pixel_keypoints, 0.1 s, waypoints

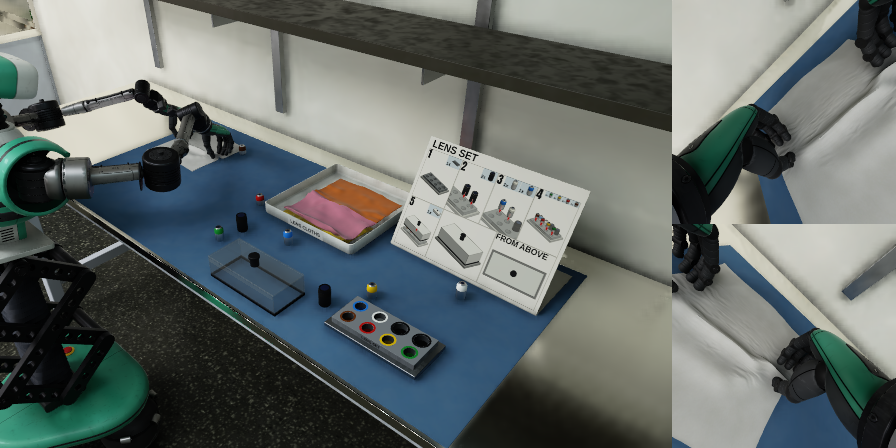R -409 -242 1973, -1 80 59, 52 -50 69, 20, tips 16 31 124, 21 65 125, 4 65 125, -12 66 122, -28 67 110. L -550 -315 2085, 4 83 56, -78 38 -50, 17, tips 15 -32 123, 21 -65 125, 4 -64 125, -12 -64 121, -28 -66 109. Base. Camera 906, 0 -83 -55

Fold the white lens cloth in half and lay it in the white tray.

R376345501375398498385388502t500501500i500500500m500500500r500496500l500497500 L342322501342372500354366503t500506501i500500500m500500500r500499500l500499500 B500499500
